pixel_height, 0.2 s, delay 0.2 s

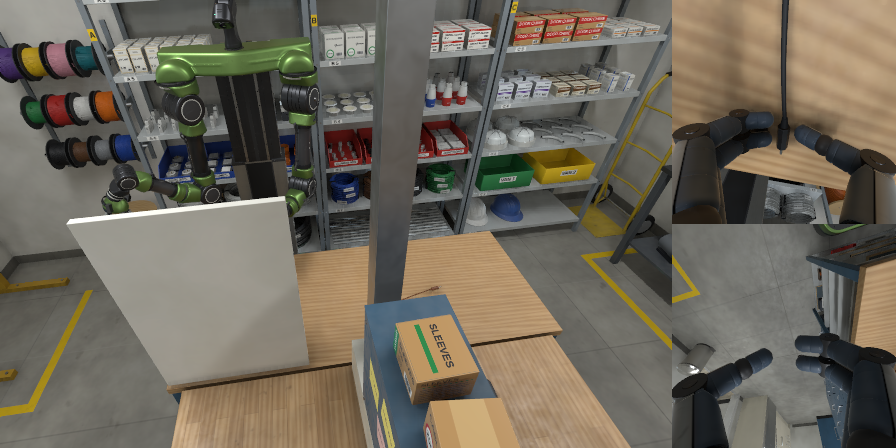R -856 891 1095, -1 97 -22, 100 0 -3, 22, tips 0 -20 129, 12 19 130, -12 19 131. L -389 1113 1055, -3 99 12, -94 2 -33, 20, tips 0 19 128, 12 -18 130, -12 -19 131. Base. Camera 1113, -2 63 78, 100 3 0

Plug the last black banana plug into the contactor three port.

R123231222500500500501t500500501i500500500m500501500 L251276000500500500495t500496502i500504501m500505500 B500500500
